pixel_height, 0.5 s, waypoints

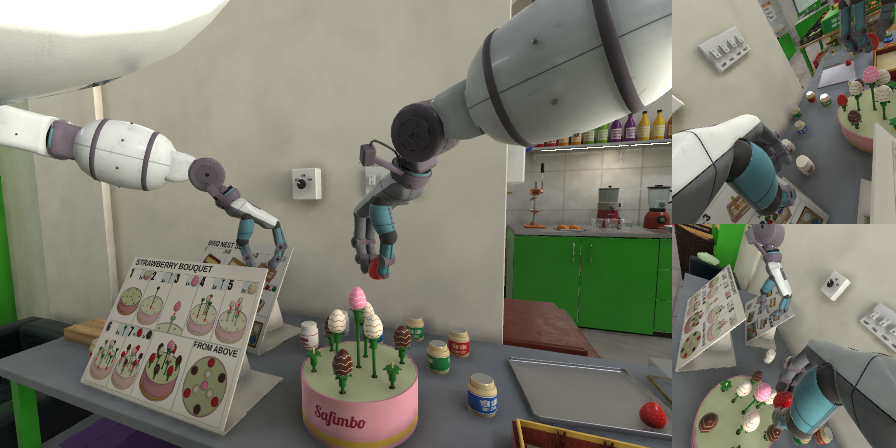R 70 130 582, 0 100 2, -38 -2 93, 23, tips 22 34 153, 33 77 154, 9 78 155. L -192 169 817, 0 100 0, -92 0 -40, 30, tips 21 -33 153, 34 -84 155, 9 -84 155. Base. Camera 417, 0 9 100, 100 2 0

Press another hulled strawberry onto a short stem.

R314270279500497501485t501515496i499494498m500492497 L261262247500500500501t500499500i500500500m500500500 B500500500
